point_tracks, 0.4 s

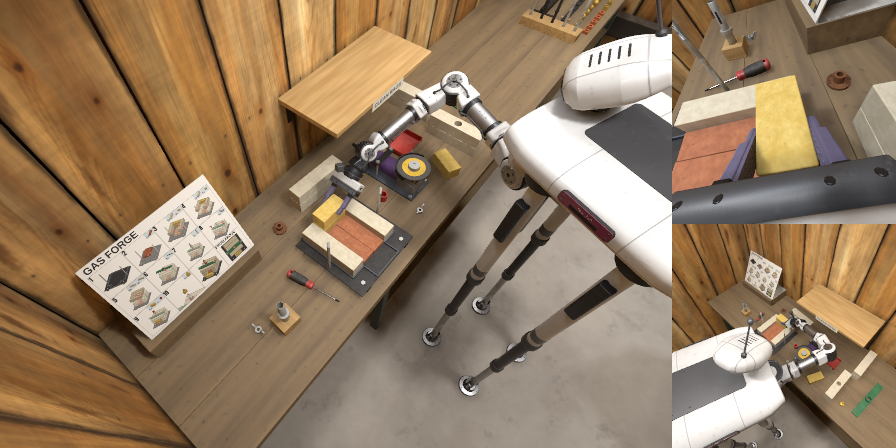R -12 -62 1394, -52 84 17, -76 -55 35, 56. Base. Camera 1252, -1 -53 -85
0: (349.5, 176.5, 1.373)
1: (339.7, 211.3, 1.380)
2: (323.5, 199.9, 1.407)
base: (0.000, 0.000, 0.000)

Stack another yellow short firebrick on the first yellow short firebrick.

0: (349.7, 177.0, 1.374)
1: (341.2, 212.8, 1.378)
2: (322.1, 199.3, 1.409)
